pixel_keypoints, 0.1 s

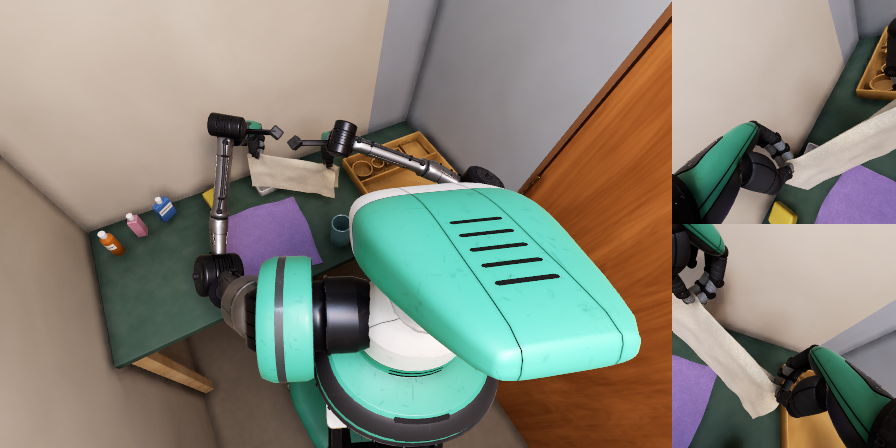R -20 -166 950, -5 52 85, -9 -85 52, 0, tips 16 42 122, 24 57 125, 6 56 124, -10 43 56, -22 42 51. L -220 -194 957, -4 52 85, -6 85 -52, 1, tips 17 -42 122, 24 -59 125, 6 -57 124, -10 -43 56, -22 -42 51. Base. Camera 940, 4 -53 -85

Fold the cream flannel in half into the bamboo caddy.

R506352515504405514504397513t501509497i498493498m499495498r500500500l500500500 L426341508432394509432388504t499492497i499506498m500504498r500500500l501501500 B500500500
